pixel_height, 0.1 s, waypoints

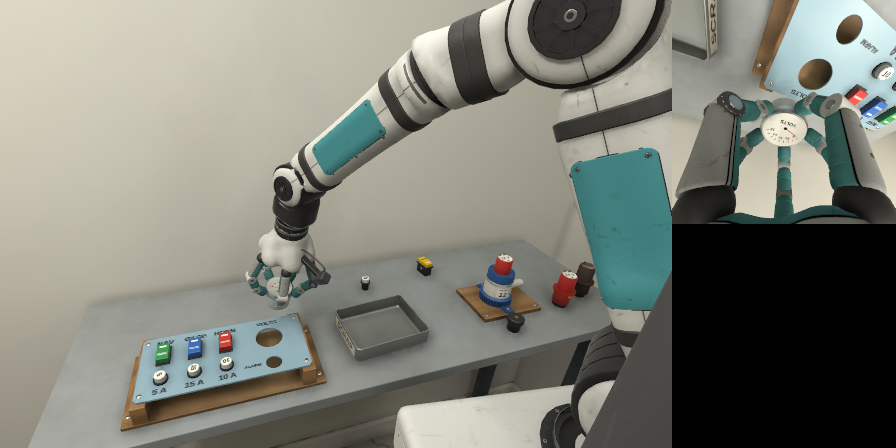R -103 456 612, -20 96 19, -96 -23 16, 52, tips 0 -33 146, 32 -10 146, 20 27 146, -20 28 146, -32 -11 145. Base. Camera 590, 1 46 89, 100 -2 0

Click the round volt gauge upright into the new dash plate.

R267310113480506481486t500519491i475508487m484478487r516477486l525508487 B500500500
